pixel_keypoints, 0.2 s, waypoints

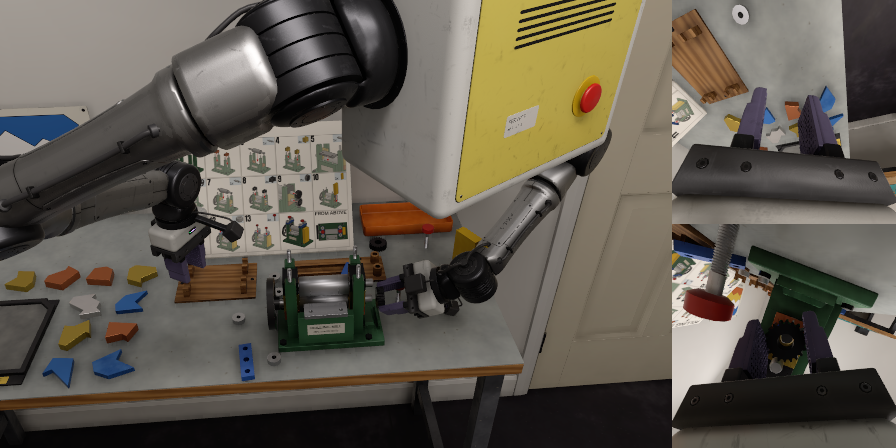R 100 144 1125, -86 27 43, 7 90 -42, 37. L -261 75 1014, 1 82 57, -43 52 -74, 35. Base. Camera 830, -1 -82 -57

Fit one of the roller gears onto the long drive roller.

R606588499547591497550626501 L340477500342576500361549500 B500501500
